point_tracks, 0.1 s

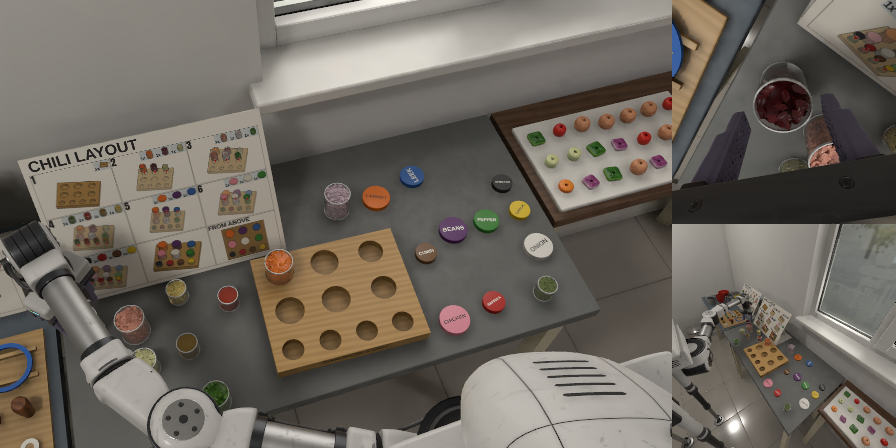R -456 155 1170, -3 54 84, 44 -75 49, 62. Base. Camera 1165, 3 -54 -84
0: (54.1, 279.5, 1.069)
1: (61.9, 330.3, 1.150)
2: (90.9, 292.4, 1.190)
base: (0.000, 0.000, 0.000)

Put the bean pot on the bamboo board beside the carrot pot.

0: (55.7, 281.5, 1.075)
1: (63.2, 331.9, 1.156)
2: (92.0, 294.2, 1.196)
